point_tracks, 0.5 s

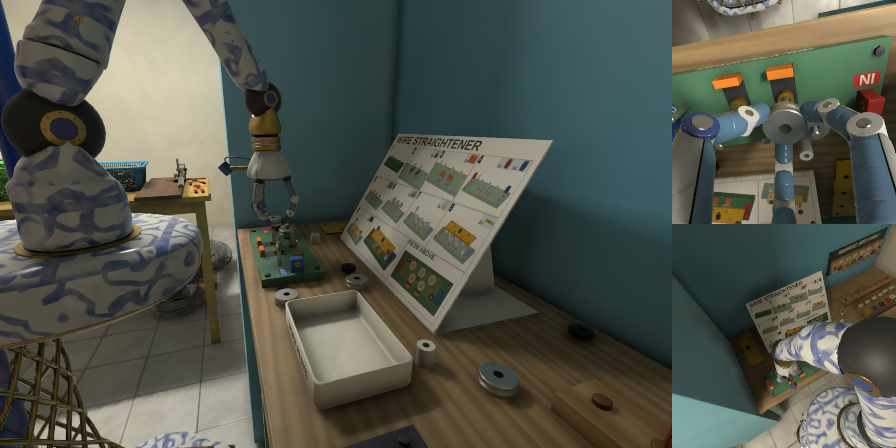R -145 -14 726, 1 96 29, 35 -28 89, 33, tips 0 -23 146, 22 13 147, -23 13 147. Base. Camera 280, 1 -96 -29
0: (267.1, 163.6, 0.691)
1: (264.7, 220.1, 0.702)
2: (277.2, 213.9, 0.750)
3: (0.000, -0.023, 0.146)
4: (0.022, 0.013, 0.147)
5: (-0.023, 0.013, 0.147)
base: (0.000, 0.000, 0.000)

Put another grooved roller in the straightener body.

0: (266.8, 170.6, 0.697)
1: (266.7, 225.5, 0.715)
2: (275.7, 220.7, 0.750)
3: (0.000, -0.013, 0.142)
4: (0.007, 0.005, 0.140)
5: (-0.008, 0.005, 0.140)
